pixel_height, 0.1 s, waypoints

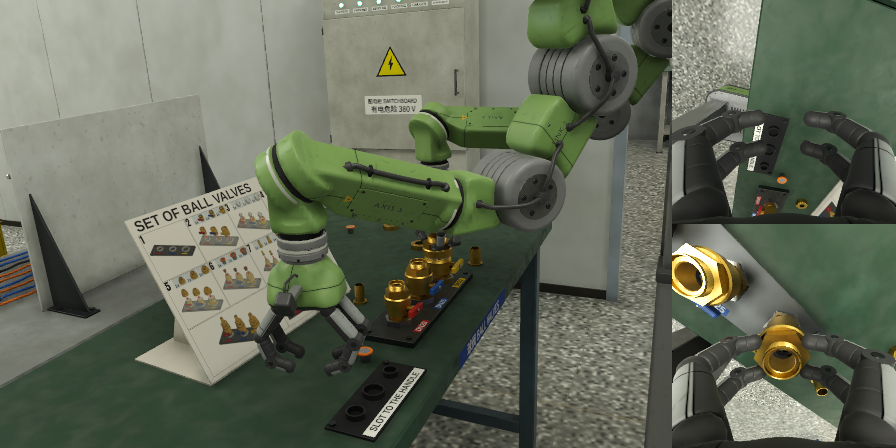R 180 441 1248, 1 100 0, -28 0 96, 38, tips 18 -29 132, 18 25 131, -18 24 130, -18 -27 131. L -57 399 704, 0 100 0, -96 0 26, 37, tips 19 27 130, 18 -26 131, -18 -26 130, -18 26 131. Base. Camera 532, -2 29 96, 100 8 0

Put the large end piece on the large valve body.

R437248082499500501485t501505498i500489496m500490496r500515494 L314366132t500499500i500500500m500500500r500500500 B500500500
